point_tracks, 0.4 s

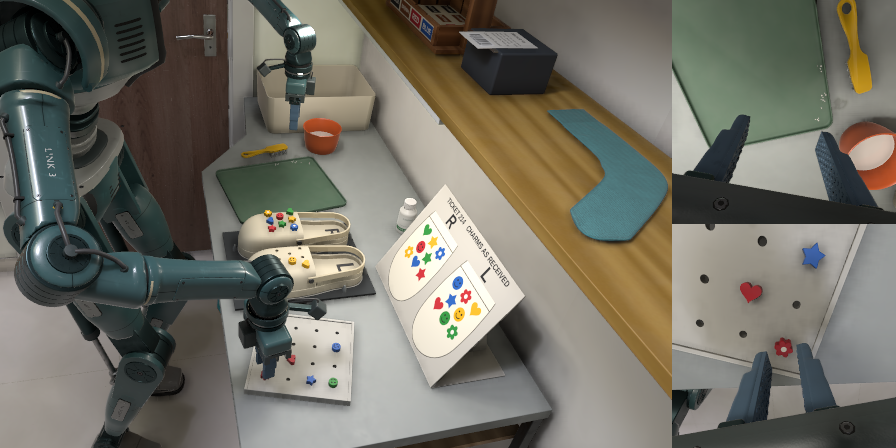R -125 249 1004, -10 78 61, 42 59 -69, 24. L -106 -271 1460, -10 78 62, 3 -62 79, 60. Base. Camera 868, 10 -79 -61
0: (266.4, 317.3, 0.931)
1: (260.1, 354.3, 1.020)
2: (268.6, 373.2, 0.989)
10: (296.6, 73.8, 1.386)
11: (295.0, 110.6, 1.491)
12: (292.4, 125.2, 1.428)
base: (0.000, 0.000, 0.000)

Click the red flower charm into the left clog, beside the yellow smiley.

0: (266.6, 322.4, 0.938)
1: (260.5, 358.6, 1.026)
2: (268.8, 377.6, 0.996)
10: (296.6, 73.9, 1.386)
11: (295.0, 110.7, 1.491)
12: (292.4, 125.3, 1.428)
